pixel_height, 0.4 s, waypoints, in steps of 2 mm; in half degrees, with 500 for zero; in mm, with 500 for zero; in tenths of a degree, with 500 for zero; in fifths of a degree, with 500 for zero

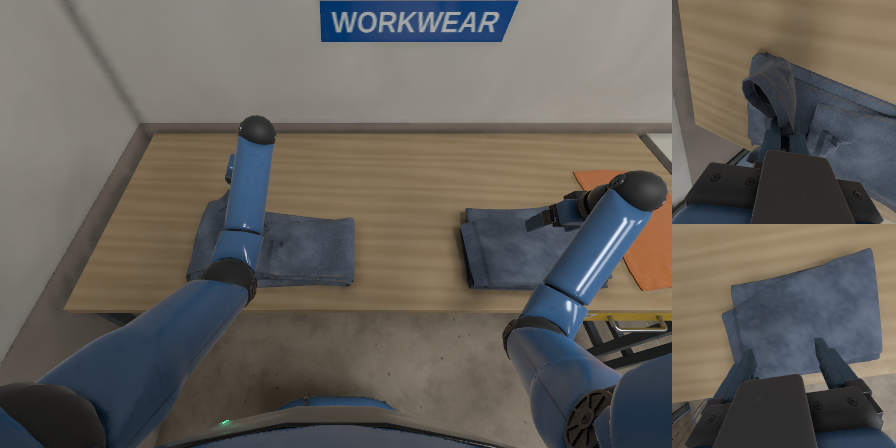R 520 618 430, 0 94 34, 100 0 0, 84. L -251 632 539, -38 93 3, 93 38 0, 14. Base. Head 0 55. Camera 1600, 0 82 57, 100 0 0

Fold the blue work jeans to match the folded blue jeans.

R549224491500500500500 L241194484500500500496 B500412501 E501500
